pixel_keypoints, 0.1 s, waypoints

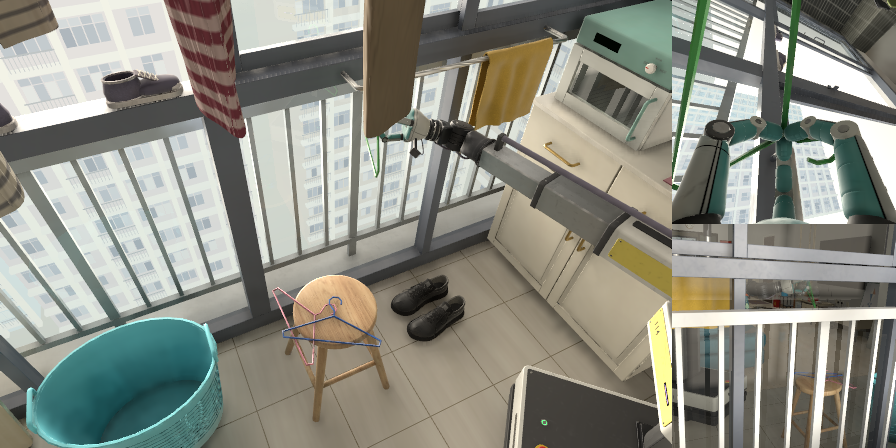R 109 -290 1243, -97 -16 -18, 24 -80 -55, 3, tips 0 -10 131, 8 4 132, -8 4 132. Camera 1768, 0 -70 -72

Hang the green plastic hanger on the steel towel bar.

R581343504541326501543318505t500511492i484492485m516491485
